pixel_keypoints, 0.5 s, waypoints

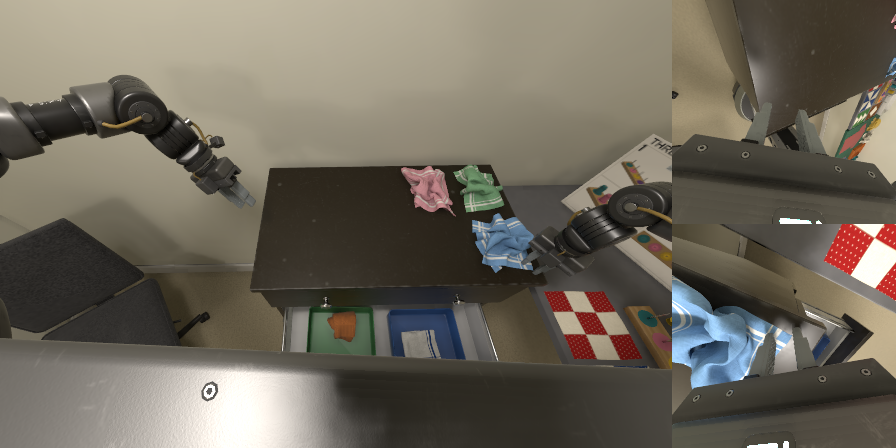R 537 113 703, -3 51 86, 60 69 -40, 25. L -234 -57 658, 48 60 64, 83 -6 -56, 35. Base. Camera 1052, 0 -54 -84

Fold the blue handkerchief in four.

R730529495691554489697563503 L371414500 B500500500
